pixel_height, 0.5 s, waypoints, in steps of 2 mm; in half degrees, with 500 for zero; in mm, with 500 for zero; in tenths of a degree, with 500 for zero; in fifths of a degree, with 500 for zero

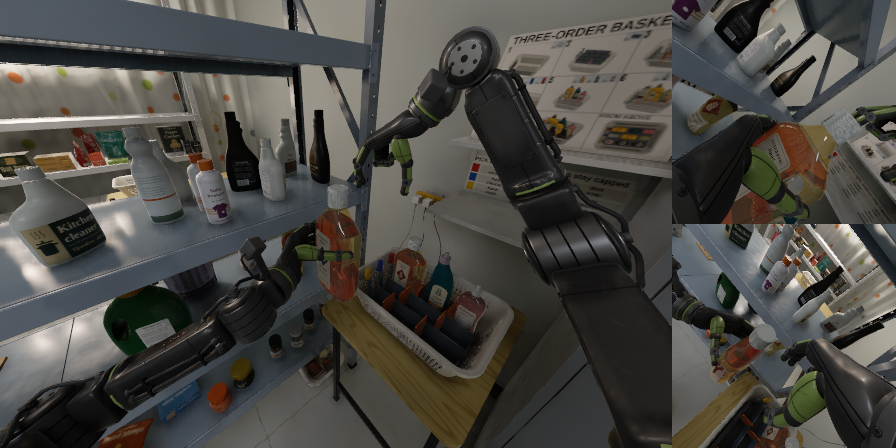R 91 156 428, 3 100 4, -84 0 55, 78, tips 15 0 124, 24 93 125, 6 94 125, -10 40 66, -22 39 59. L -5 269 406, 89 0 46, 46 1 -89, 96, tips 14 18 120, 20 -112 120, 3 -111 124, -13 -110 121, -30 -106 101. Base. Head -7 30. Camera 1434, 0 50 87, 100 0 0

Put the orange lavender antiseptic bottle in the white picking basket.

R381183639501500500501i500500500m500500500r500500500l501500499 L333235584500500500500t501470504i502517505m502519503r502515504l500502502 E499500
